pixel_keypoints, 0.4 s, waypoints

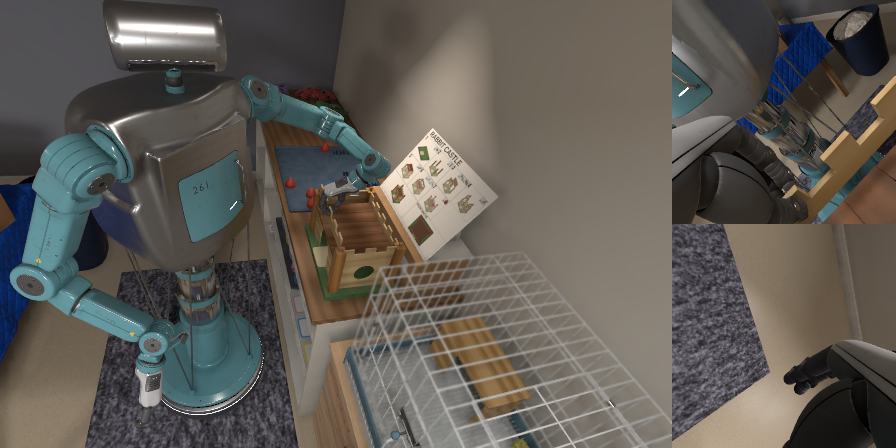R -524 464 950, -67 49 56, 31 87 -38, 96, tips 15 -12 123, 21 106 124, 4 106 125. L -18 -45 1167, -17 75 64, 98 4 22, 0, tips 17 -40 124, 21 -56 125, 4 -54 125. Base. Camera 1774, 15 -74 -65

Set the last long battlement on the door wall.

R322741500t500500500m500500500 L500435504495479503492480505t503481493i500512496m501506497
